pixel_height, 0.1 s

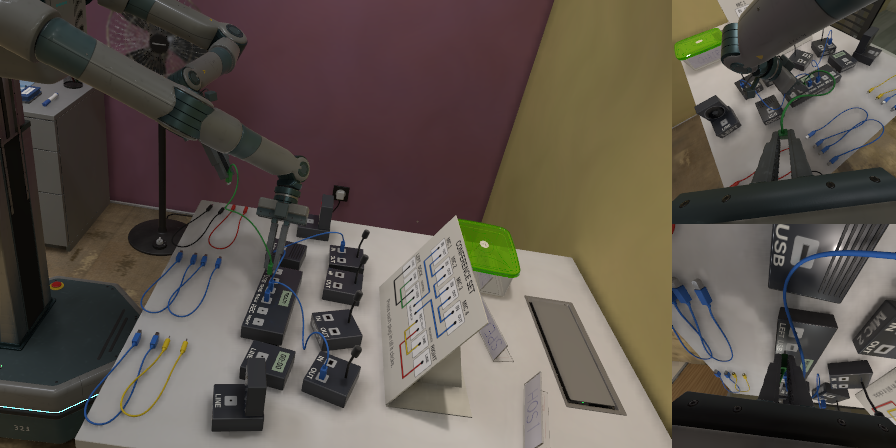R -37 868 1216, -9 80 -60, 99 1 -14, 11. L -192 720 1406, 52 79 -31, -51 0 -86, 15. Base. Camera 949, 8 51 86, 99 -15 0

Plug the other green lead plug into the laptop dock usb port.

R275265081500499499489 L225172230500500500485 B500500500
